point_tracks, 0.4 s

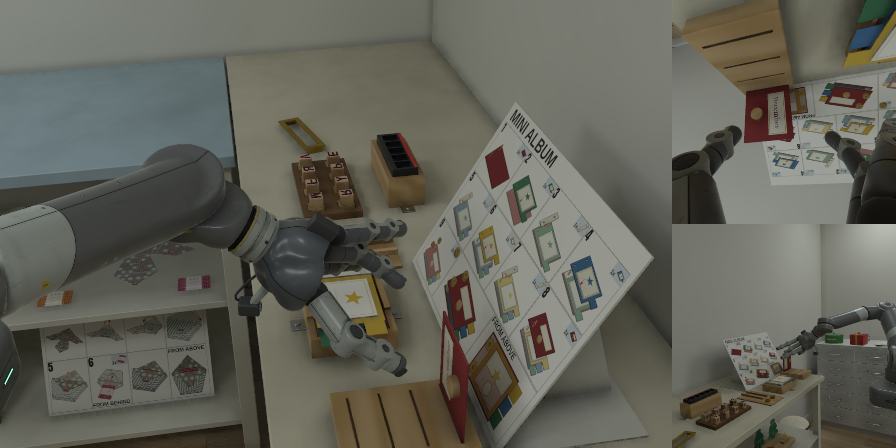R 62 106 965, 80 50 32, 6 -61 79, 114, tips 0 -70 176, 30 123 158, 0 67 178, -30 125 157. Base. Camera 746, -3 -86 -52
0: (304.4, 264.3, 0.926)
1: (387.9, 356.2, 0.912)
2: (388.9, 276.0, 1.018)
3: (0.000, -0.070, 0.176)
4: (0.030, 0.123, 0.158)
5: (0.000, 0.067, 0.178)
6: (-0.030, 0.125, 0.157)
base: (0.000, 0.000, 0.000)

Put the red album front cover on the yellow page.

0: (311.8, 299.9, 0.886)
1: (419.6, 372.8, 0.874)
2: (393.0, 297.4, 0.986)
4: (0.030, 0.125, 0.157)
5: (0.000, 0.068, 0.178)
